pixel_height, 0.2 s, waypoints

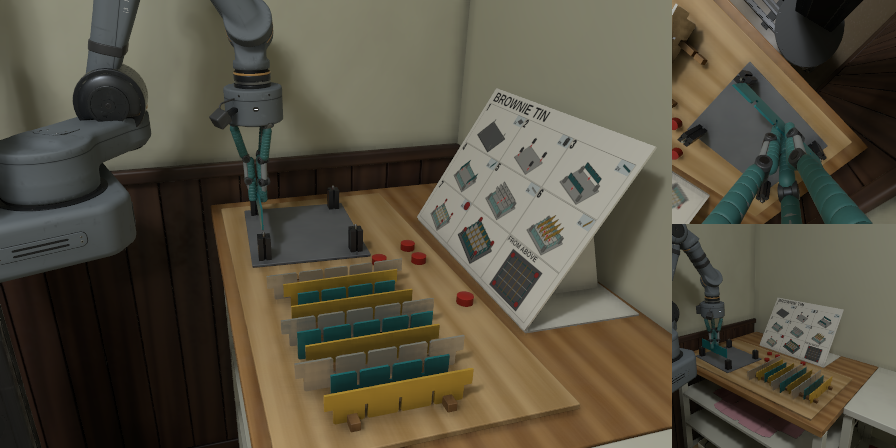R -143 373 974, 0 100 -1, -98 0 -20, 7. Base. Camera 470, 0 41 91, 100 0 0

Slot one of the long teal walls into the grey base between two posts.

R259197088500500500493 B500499500
